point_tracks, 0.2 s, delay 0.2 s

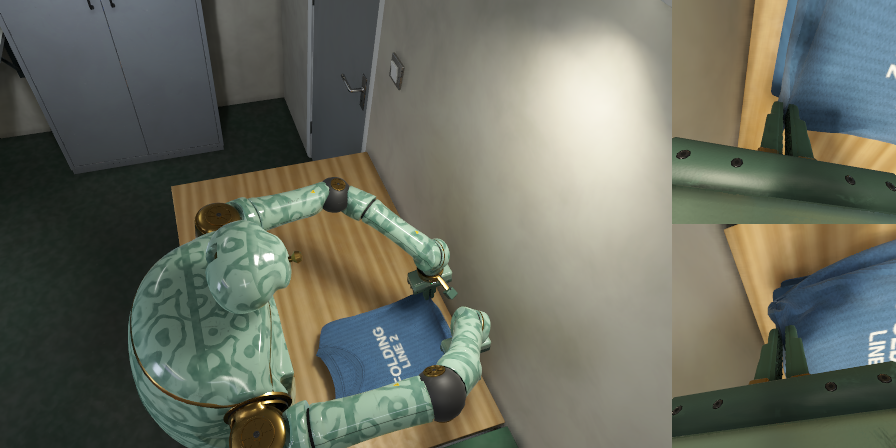R 328 354 1302, 11 59 80, -95 31 -9, 6. L 263 200 1425, 12 59 80, -94 32 -10, 5. Base. Camera 1381, 5 -64 -77
0: (465.3, 340.6, 1.206)
1: (465.6, 357.6, 1.303)
2: (456.4, 360.9, 1.301)
10: (428.8, 271.7, 1.330)
11: (423.4, 294.9, 1.424)
12: (431.5, 291.9, 1.427)
base: (0.000, 0.000, 0.000)

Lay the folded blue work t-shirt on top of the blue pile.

0: (465.6, 344.3, 1.237)
1: (466.6, 360.3, 1.334)
2: (458.2, 363.4, 1.332)
10: (429.5, 276.6, 1.361)
11: (426.0, 298.3, 1.456)
12: (432.4, 295.8, 1.458)
